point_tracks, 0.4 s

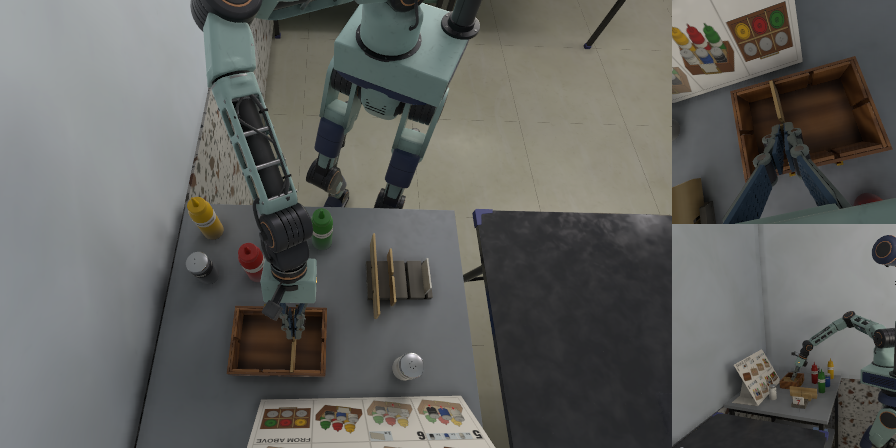R -88 219 783, -3 76 64, -100 -2 -2, 4. Base. Camera 872, 3 -42 -91
0: (290.0, 290.8, 0.706)
1: (298.6, 328.2, 0.783)
2: (287.2, 328.0, 0.783)
base: (0.000, 0.000, 0.000)

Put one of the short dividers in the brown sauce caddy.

0: (290.3, 291.8, 0.712)
1: (298.0, 328.8, 0.790)
2: (288.4, 328.7, 0.790)
